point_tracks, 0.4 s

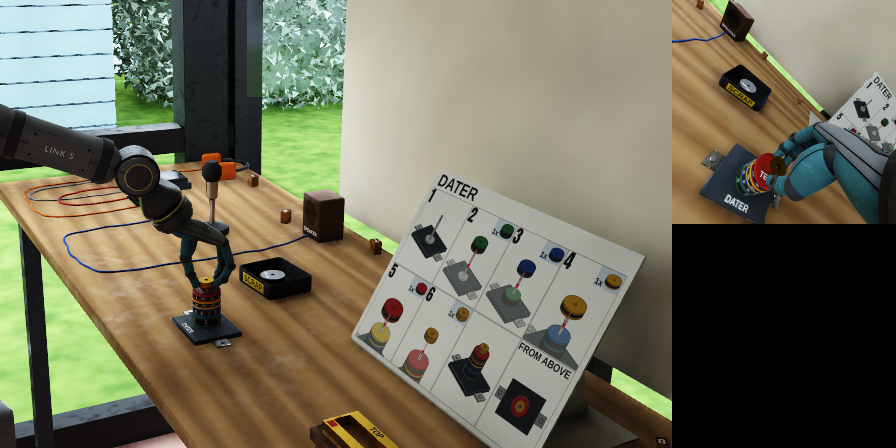R -204 89 1478, -4 94 33, 94 -7 33, 18, tips 12 24 104, 20 56 106, 6 54 105. Base. Camera 1459, 4 -94 -33
0: (204.8, 206.8, 1.439)
1: (192.7, 280.5, 1.472)
2: (216.9, 278.3, 1.485)
3: (0.012, 0.024, 0.104)
4: (0.020, 0.056, 0.106)
5: (0.006, 0.054, 0.105)
base: (0.000, 0.000, 0.000)

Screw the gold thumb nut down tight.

0: (205.0, 206.3, 1.439)
1: (199.3, 277.1, 1.484)
2: (211.6, 280.4, 1.474)
3: (0.015, 0.035, 0.101)
4: (0.019, 0.048, 0.104)
5: (0.005, 0.049, 0.102)
